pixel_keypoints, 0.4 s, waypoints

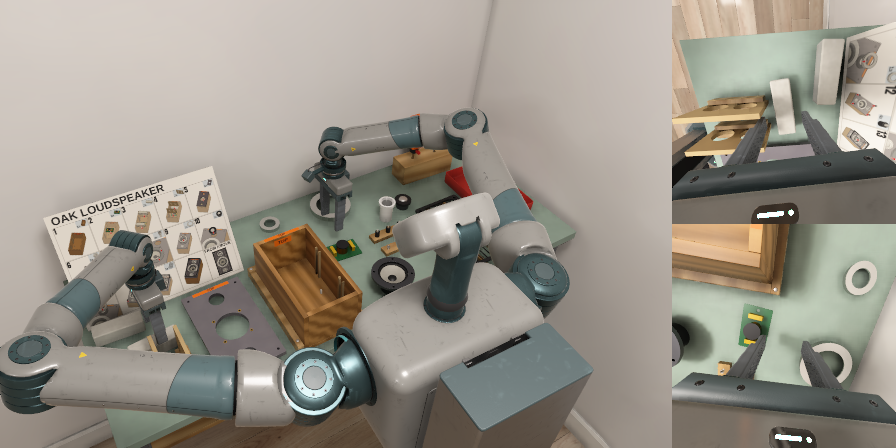R -12 -16 1670, -2 74 68, -52 -59 62, 66. L -424 242 1361, -2 74 68, -58 -56 59, 65. Base. Camera 1990, 2 -74 -68

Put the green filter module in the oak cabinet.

R507463471513525471500497474 L309602500
